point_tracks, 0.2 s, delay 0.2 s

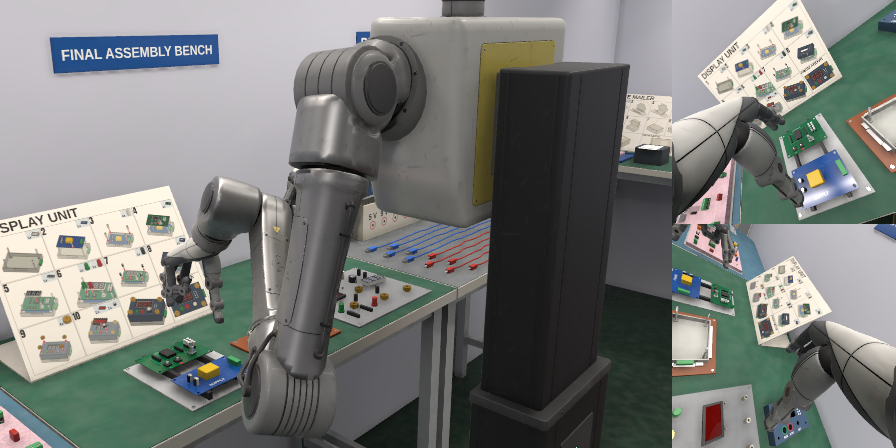R -70 -17 1531, -11 94 33, -98 -4 -21, 72, tips 9 -10 133, 16 109 135, 6 47 80, -10 43 72. L -241 142 1194, 0 96 28, 79 18 -59, 104, tips 9 10 133, 26 -112 135, 6 -113 135, -10 -43 71. Base. Camera 1418, 0 -96 -28
0: (309.1, 163.4, 1.491)
1: (324.0, 216.3, 1.540)
2: (283.3, 214.4, 1.521)
3: (0.009, -0.010, 0.133)
4: (0.016, 0.109, 0.135)
5: (0.006, 0.047, 0.080)
6: (-0.010, 0.043, 0.072)
10: (192.6, 239.1, 1.160)
11: (221.2, 313.8, 1.158)
12: (173.5, 296.3, 1.230)
13: (0.009, 0.010, 0.133)
14: (0.026, -0.112, 0.135)
15: (0.006, -0.113, 0.135)
16: (-0.010, -0.043, 0.071)
base: (0.000, 0.000, 0.000)

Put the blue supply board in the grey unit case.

0: (309.8, 174.2, 1.483)
1: (331.1, 226.5, 1.523)
2: (289.6, 228.3, 1.510)
4: (0.017, 0.112, 0.134)
10: (192.7, 239.2, 1.160)
11: (221.3, 313.9, 1.158)
12: (173.6, 296.4, 1.230)
15: (0.007, -0.113, 0.135)
